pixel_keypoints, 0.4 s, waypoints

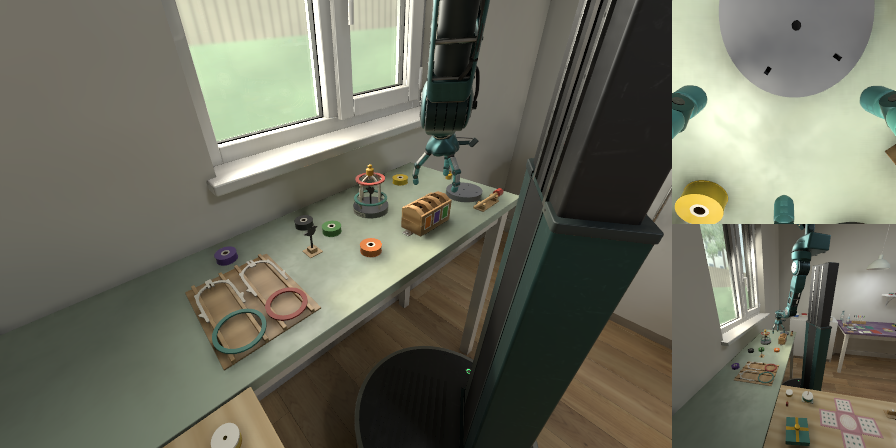R 335 -144 982, 8 84 53, -58 47 -67, 125, tips 0 -71 153, 61 35 153, -61 35 153. Base. Camera 481, -8 -84 -53

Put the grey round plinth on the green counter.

R632378483641425462612442508t500500499i500500500m500500500 B500500500
